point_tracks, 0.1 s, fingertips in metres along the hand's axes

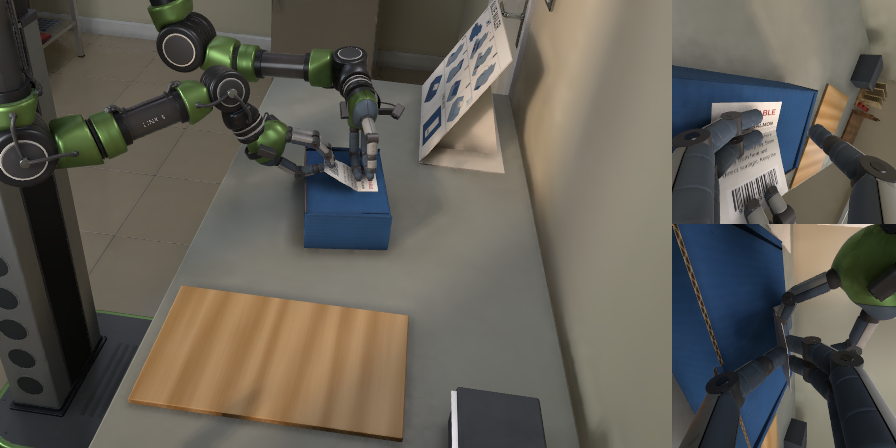R -19 -115 1253, 91 31 26, 40 -75 -53, 0, tips 0 -5 145, 12 8 146, -12 7 146. L 59 -103 1246, 8 99 -13, 17 -15 -97, 46, tips 0 34 145, 12 -29 146, -12 -29 146. Base. Camera 757, 7 -81 -59
0: (265.1, 140.5, 1.221)
1: (322.7, 166.3, 1.258)
2: (326.9, 157.9, 1.248)
3 thumb: (0.000, -0.005, 0.145)
4 index: (0.012, 0.008, 0.146)
5 middle: (-0.012, 0.007, 0.146)
10: (361.0, 107.1, 1.262)
11: (370.4, 164.4, 1.214)
12: (362.7, 172.3, 1.278)
13 thumb: (0.000, 0.034, 0.145)
14 index: (0.012, -0.029, 0.146)
15 middle: (-0.012, -0.029, 0.146)
base: (0.000, 0.000, 0.000)

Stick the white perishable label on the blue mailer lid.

0: (267.5, 136.0, 1.216)
1: (323.3, 165.0, 1.256)
2: (328.1, 156.8, 1.246)
3 thumb: (0.000, -0.004, 0.145)
4 index: (0.012, 0.007, 0.146)
5 middle: (-0.012, 0.006, 0.146)
10: (360.3, 110.1, 1.266)
11: (370.3, 166.5, 1.212)
12: (361.3, 175.8, 1.286)
14 index: (0.012, -0.039, 0.148)
15 middle: (-0.012, -0.041, 0.148)
